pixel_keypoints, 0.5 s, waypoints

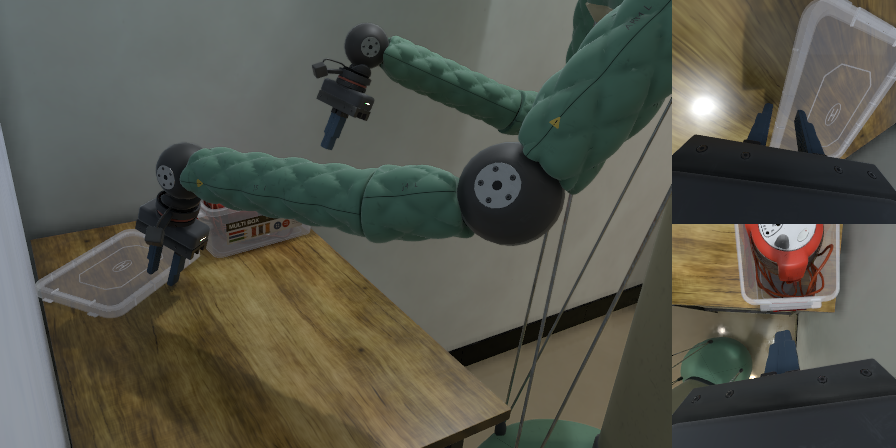R -16 -168 1259, -37 89 26, -68 -45 58, 0. L -298 83 1048, -31 79 52, -87 -46 18, 32. Camera 1326, 3 -90 -44

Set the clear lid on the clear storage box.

R513296500495382498487374501 L340481492324560490333569495
